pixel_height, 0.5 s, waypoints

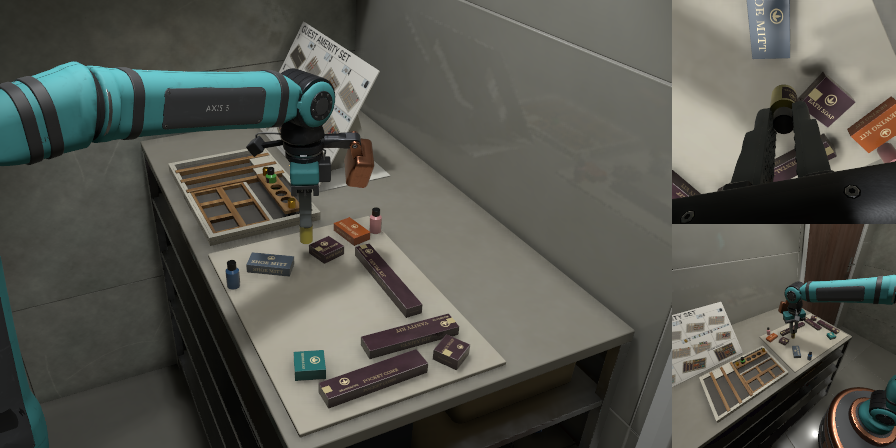R -51 624 1015, 0 100 -1, -5 1 100, 15. Camera 744, 0 53 85, 100 -1 0

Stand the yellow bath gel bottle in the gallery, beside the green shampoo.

R286177118501420501493
